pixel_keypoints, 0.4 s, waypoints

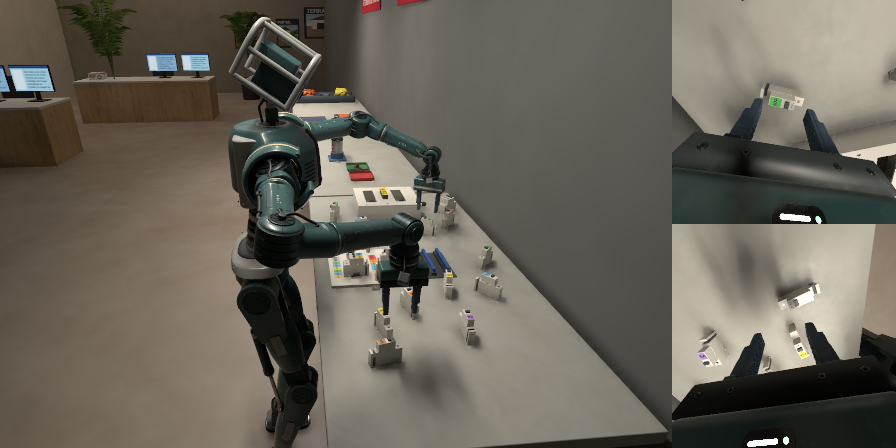R 153 201 1010, 0 91 42, -100 4 -8, 58. L 356 -62 1645, 0 91 41, -89 -18 41, 58. Base. Camera 752, 0 -91 -42

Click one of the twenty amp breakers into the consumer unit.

R566558500 L593438509581478509600484509 B500500500
